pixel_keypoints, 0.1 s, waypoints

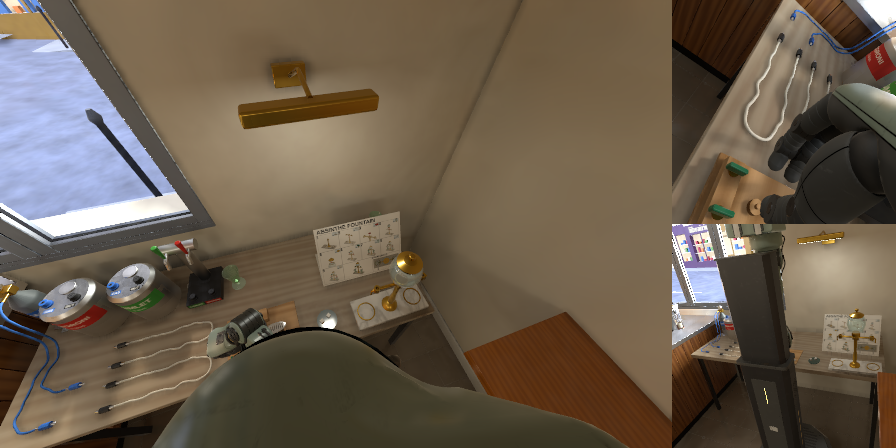R -355 435 781, 2 55 83, -99 14 -7, 24, tips 19 35 149, 31 78 150, 8 77 150, -13 48 79. Base. Head -18 50. Camera 1042, 0 -64 -77

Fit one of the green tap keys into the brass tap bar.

R375695514395694517386698514t500501500i500499500m500500500r500500500 B500500500 E496503
